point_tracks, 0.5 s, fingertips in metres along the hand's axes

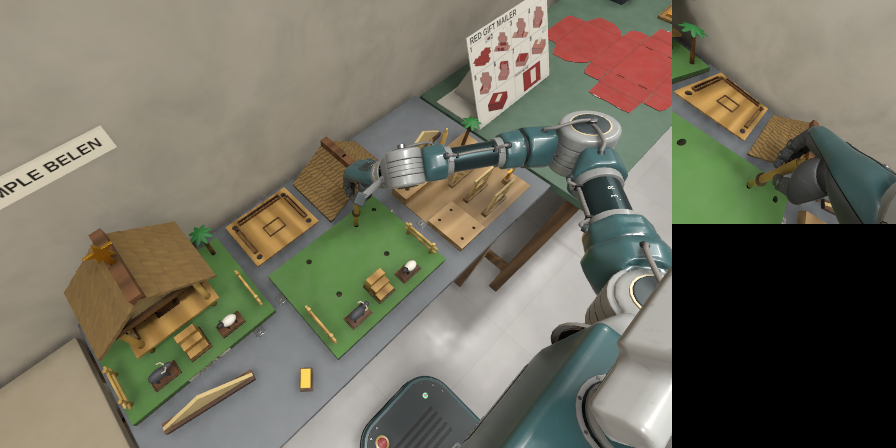R 54 -66 904, 1 51 86, -67 -64 38, 6, tips 15 36 124, 23 57 125, 6 57 125, -10 41 57, -21 39 54. Base. Camera 897, -2 -51 -86
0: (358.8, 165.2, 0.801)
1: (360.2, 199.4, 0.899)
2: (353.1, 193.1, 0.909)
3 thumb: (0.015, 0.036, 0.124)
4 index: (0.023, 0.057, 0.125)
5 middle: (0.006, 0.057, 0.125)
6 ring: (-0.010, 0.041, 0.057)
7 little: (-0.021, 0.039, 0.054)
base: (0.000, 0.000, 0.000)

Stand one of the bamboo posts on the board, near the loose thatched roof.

0: (358.7, 167.3, 0.807)
1: (359.2, 200.4, 0.907)
2: (353.7, 195.5, 0.915)
3 thumb: (0.015, 0.044, 0.121)
4 index: (0.023, 0.053, 0.124)
5 middle: (0.006, 0.053, 0.124)
7 little: (-0.020, 0.038, 0.054)
